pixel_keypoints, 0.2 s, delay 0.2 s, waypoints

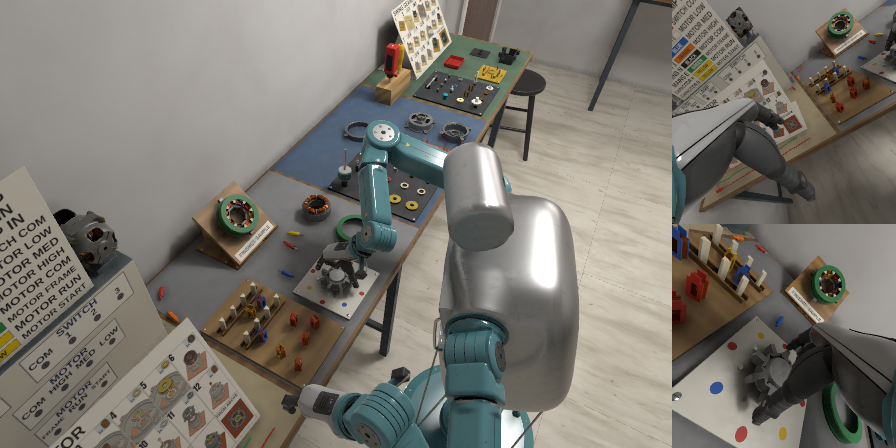R 2 139 1308, 0 70 71, -87 -36 35, 72, tips 16 -12 123, 15 106 124, 6 43 74. L -20 338 848, 3 61 79, 91 31 -27, 96, tips 15 12 123, 21 -106 124, 4 -106 125. Base. Camera 1062, 0 -70 -71

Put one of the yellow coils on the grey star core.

R500530500515585499484564501t500501500i500501500m500500500 L483728538515784534459739537 B500499500
